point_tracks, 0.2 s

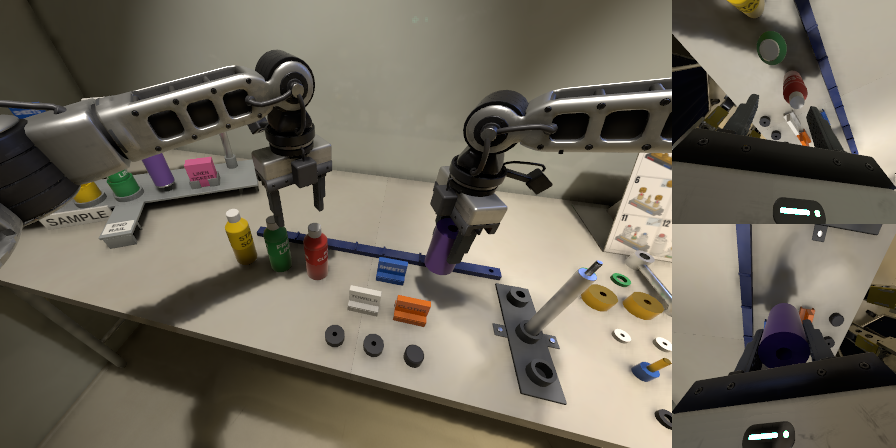R 191 34 459, 0 74 67, 12 66 -74, 51. L -65 -23 474, 0 74 67, 83 -37 41, 68. Base. Head 0 42. Camera 486, 0 -74 -67
0: (470.1, 183.8, 0.379)
1: (437.9, 228.5, 0.485)
2: (455.4, 258.3, 0.433)
10: (291.2, 146.5, 0.394)
11: (319.7, 201.4, 0.492)
12: (275.6, 218.7, 0.456)
base: (0.000, 0.000, 0.000)
head: (-0.001, 0.733)

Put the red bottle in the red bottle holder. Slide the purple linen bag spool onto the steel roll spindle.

0: (489.5, 184.5, 0.377)
1: (453.6, 230.0, 0.482)
2: (472.0, 258.3, 0.433)
10: (305.9, 152.1, 0.408)
11: (331.2, 204.8, 0.506)
12: (288.5, 220.8, 0.471)
